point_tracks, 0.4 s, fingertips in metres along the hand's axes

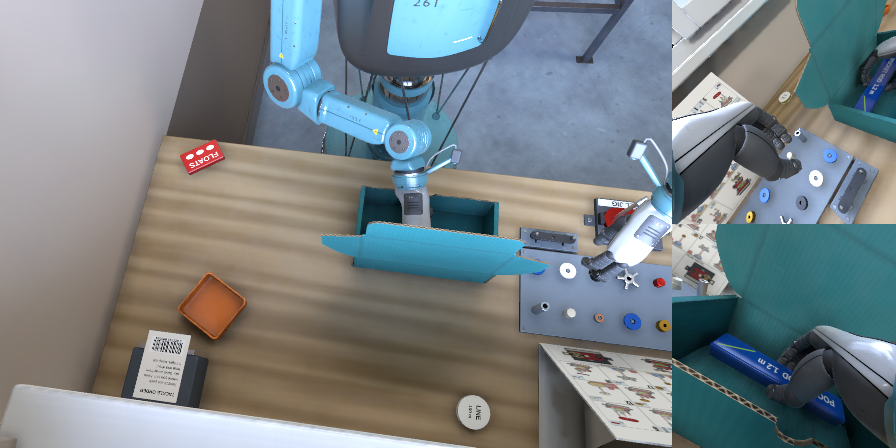R 175 45 984, 23 59 77, -15 80 -58, 31, tips 15 23 124, 21 69 125, 4 69 125. L 442 47 838, -8 25 97, 49 -83 25, 28, tips 15 -25 124, 21 -68 125, 4 -68 125. Base. Camera 969, 0 -33 -94
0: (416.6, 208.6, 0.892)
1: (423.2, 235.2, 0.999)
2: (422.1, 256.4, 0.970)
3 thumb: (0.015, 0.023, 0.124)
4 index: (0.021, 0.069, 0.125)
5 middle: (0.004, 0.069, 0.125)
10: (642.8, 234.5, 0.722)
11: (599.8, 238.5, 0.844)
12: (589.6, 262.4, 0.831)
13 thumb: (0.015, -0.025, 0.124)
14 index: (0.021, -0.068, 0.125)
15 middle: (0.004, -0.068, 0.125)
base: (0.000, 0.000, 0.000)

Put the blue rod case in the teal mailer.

0: (420.1, 196.4, 0.857)
1: (426.5, 224.5, 0.965)
2: (425.4, 247.9, 0.933)
3 thumb: (0.015, 0.021, 0.124)
4 index: (0.021, 0.072, 0.125)
5 middle: (0.004, 0.072, 0.125)
10: (624.5, 236.4, 0.726)
11: (590.8, 230.1, 0.853)
12: (576.4, 277.2, 0.830)
13 thumb: (0.015, -0.003, 0.125)
14 index: (0.021, -0.091, 0.125)
15 middle: (0.004, -0.091, 0.125)
